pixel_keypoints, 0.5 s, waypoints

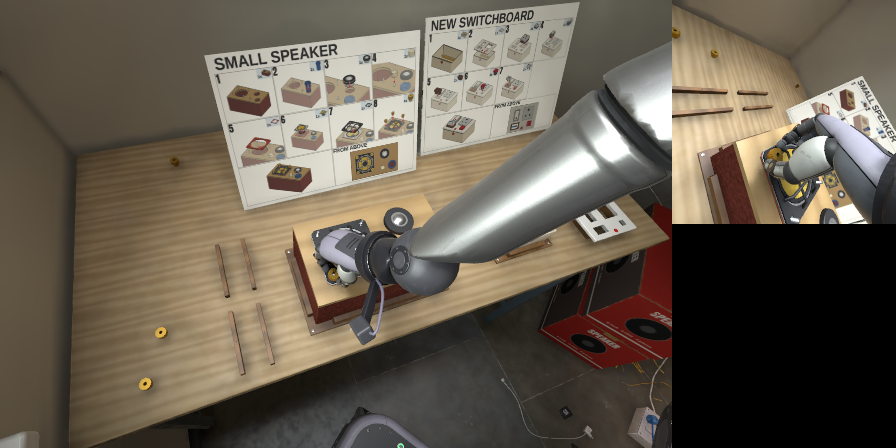R -4 77 524, -9 52 85, -73 -62 30, 11, tips 13 23 104, 13 56 105, 5 37 57, -9 35 50. Base. Camera 630, 9 -52 -85

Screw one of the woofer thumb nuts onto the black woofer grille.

R506516500507566519486579481t499499500i499501500m500501504r500499504
